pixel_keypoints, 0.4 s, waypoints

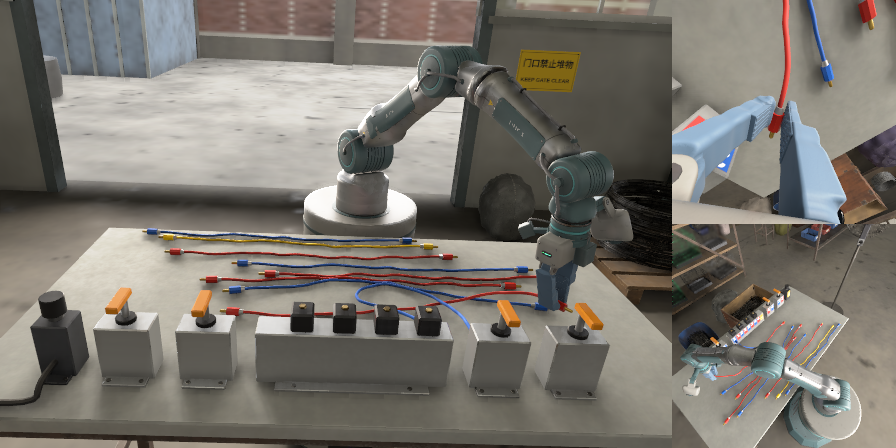R 410 142 940, 5 88 47, 80 -31 51, 13. Base. Camera 1369, 4 -91 -40

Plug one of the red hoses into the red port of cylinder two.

R719530486699618486712616473 B500500500
